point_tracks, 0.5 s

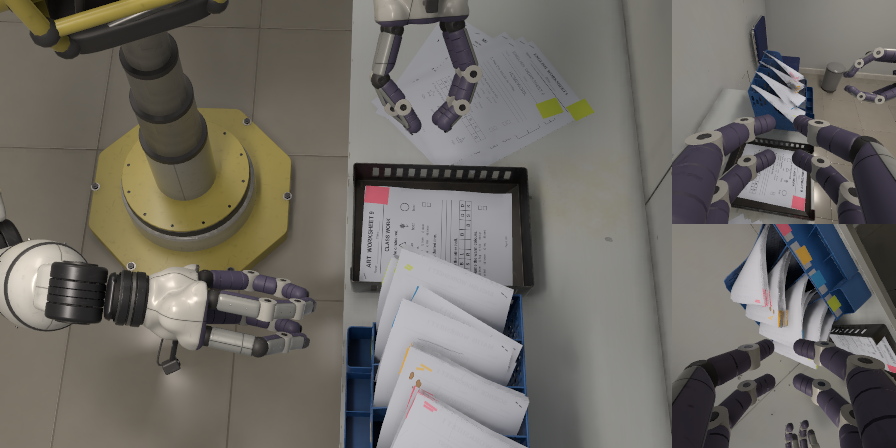R -66 147 1523, 95 14 30, -26 -25 93, 27, tips 30 -26 235, 29 27 235, -29 26 235, -29 -26 234. L 147 -174 1552, 7 97 23, -100 8 -4, 25, tips 30 25 235, 29 -25 235, -29 -25 235, -29 26 234. Camera 2491, 0 -42 -91
0: (219.1, 307.5, 1.487)
1: (296.5, 320.9, 1.500)
2: (290.1, 310.8, 1.545)
3: (0.030, -0.026, 0.235)
4: (0.029, 0.027, 0.235)
5: (-0.029, 0.026, 0.235)
6: (-0.029, -0.026, 0.234)
10: (421.8, 40.1, 1.525)
11: (411.7, 116.5, 1.551)
12: (439.5, 114.3, 1.553)
13: (0.030, 0.025, 0.235)
14: (0.029, -0.025, 0.235)
15: (-0.029, -0.025, 0.235)
16: (-0.029, 0.026, 0.234)

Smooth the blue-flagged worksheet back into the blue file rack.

done
